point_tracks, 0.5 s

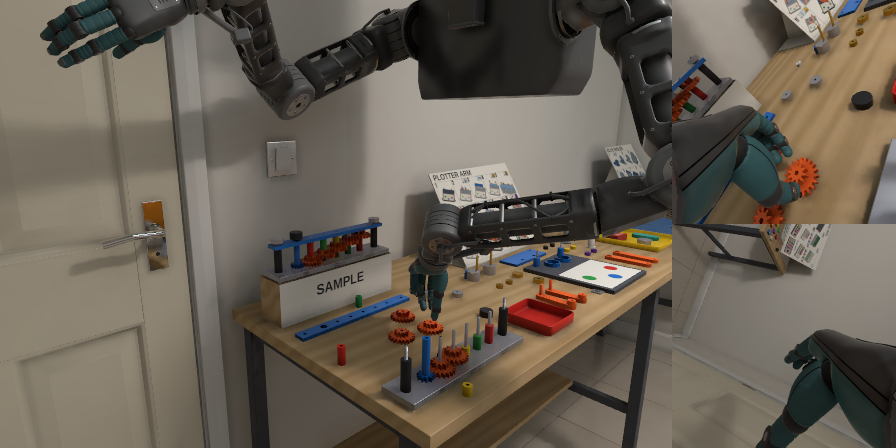R -324 -229 627, -86 40 32, -16 38 -91, 96, tips 15 -12 123, 21 106 124, 4 106 125, -13 107 122. L 197 176 972, 2 97 23, 10 23 -97, 32, tips 15 -23 124, 24 -71 126, 6 -71 125, -10 -40 66. Base. Camera 451, -2 -97 -23
0: (160.1, 3.6, 0.589)
1: (118.9, 50.8, 0.680)
2: (63.7, 54.4, 0.574)
3: (0.015, -0.012, 0.123)
4: (0.021, 0.106, 0.124)
5: (0.004, 0.106, 0.125)
6: (-0.013, 0.107, 0.122)
10: (431.8, 252.4, 0.944)
11: (433.8, 313.0, 0.946)
12: (426.3, 302.7, 0.997)
13: (0.015, -0.023, 0.124)
14: (0.024, -0.071, 0.126)
15: (0.006, -0.071, 0.125)
16: (-0.010, -0.040, 0.066)
base: (0.000, 0.000, 0.000)

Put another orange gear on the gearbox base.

0: (160.2, 3.7, 0.589)
1: (118.9, 51.0, 0.679)
2: (63.8, 54.6, 0.574)
10: (431.1, 257.4, 0.952)
11: (432.9, 317.4, 0.954)
12: (426.0, 307.0, 1.005)
13: (0.014, -0.023, 0.124)
